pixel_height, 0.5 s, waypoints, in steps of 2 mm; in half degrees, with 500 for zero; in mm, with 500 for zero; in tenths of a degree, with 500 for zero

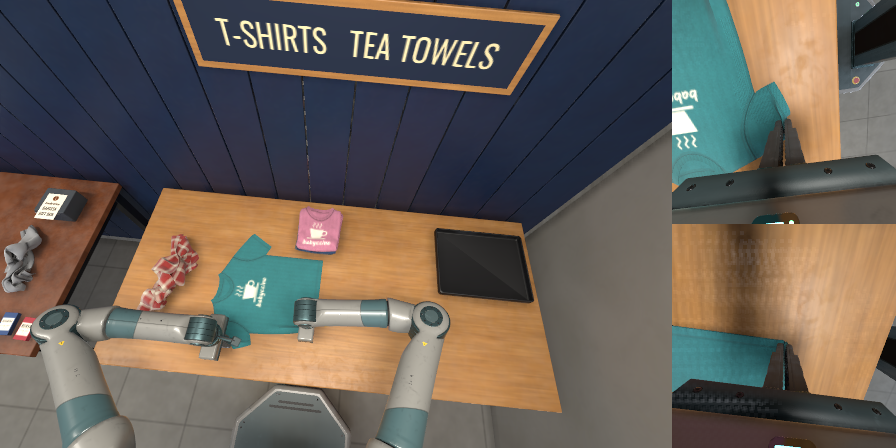R -51 1156 190, 0 100 0, -10 0 -99, 4. L -337 1155 137, 0 100 -1, -10 -1 -100, 5. Base. Camera 1970, 3 88 47, 100 -4 0

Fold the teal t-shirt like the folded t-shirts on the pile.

R309326417500500500496 L223336433500500500501 B500500500
